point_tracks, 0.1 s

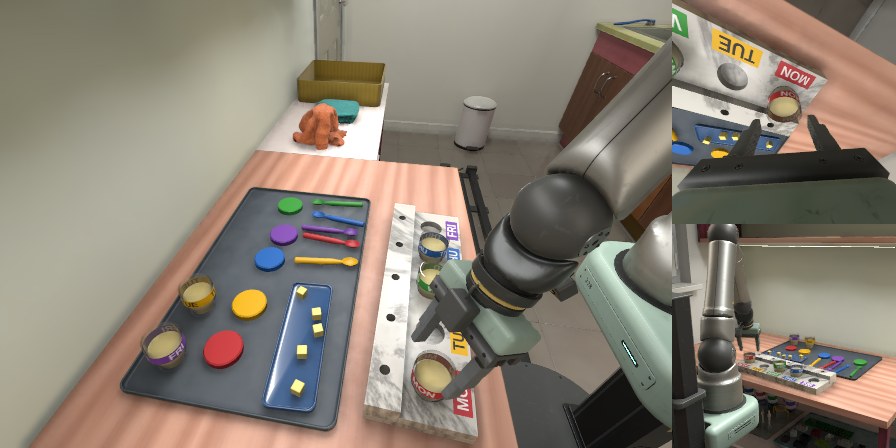R 126 169 420, -34 79 51, 30 61 -74, 66. Base. Camera 491, 1 -77 -63
0: (491.4, 293.2, 0.358)
1: (419.1, 329.6, 0.452)
2: (455.3, 392.6, 0.388)
base: (0.000, 0.000, 0.000)

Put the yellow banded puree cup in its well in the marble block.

0: (480.8, 262.1, 0.342)
1: (409.0, 306.9, 0.436)
2: (444.4, 368.6, 0.371)
